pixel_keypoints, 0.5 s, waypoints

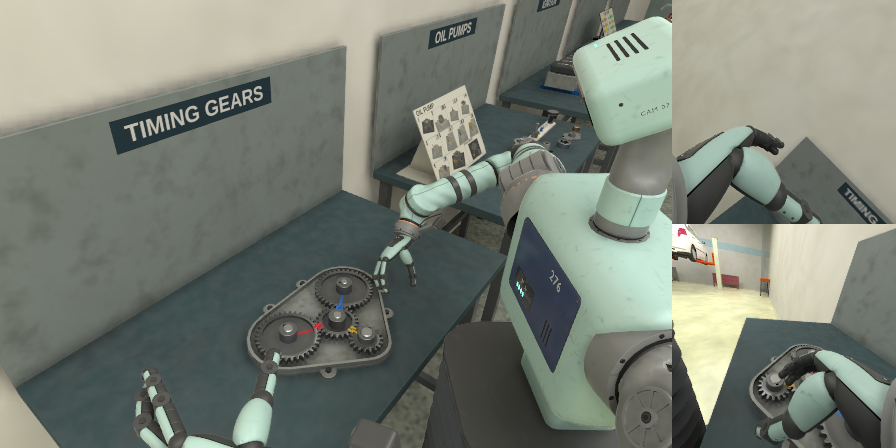R 143 140 1029, 19 98 -2, -94 17 -31, 56, tips 12 5 105, 20 74 106, 5 74 105. L -101 121 375, -24 -56 79, 97 -12 21, 81, tips 13 10 103, 18 -89 104, 3 -89 105. Camera 805, 2 -83 -55

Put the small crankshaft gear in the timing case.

R568493530596558538568574528t500500500i500501500m500500501 L383902499
